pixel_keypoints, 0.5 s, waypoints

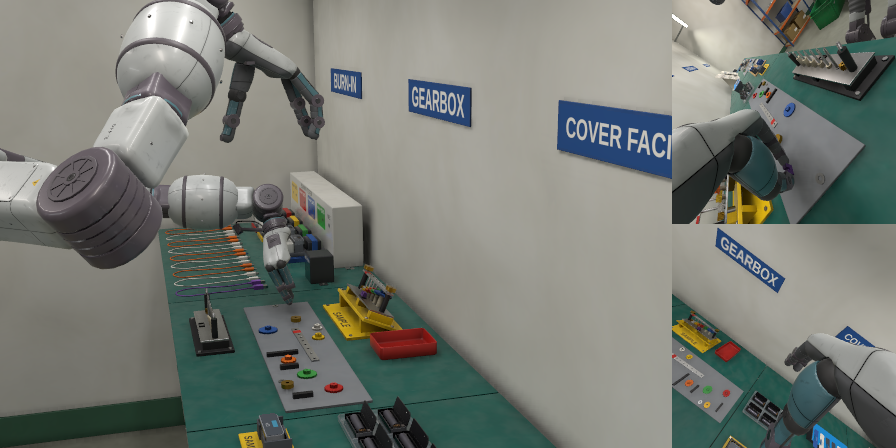R -111 -158 1408, 2 97 22, 94 -10 32, 119, tips 21 -14 152, 30 130 154, 6 130 155. L -121 182 2149, 33 92 22, -5 -22 97, 3, tips 22 -41 153, 25 -74 155, 9 -54 80. Base. Camera 691, -2 -98 -22

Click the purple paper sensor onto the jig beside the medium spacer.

R430250500 L406526469425588470426592473t501491498i501508497m500499498 B500500500
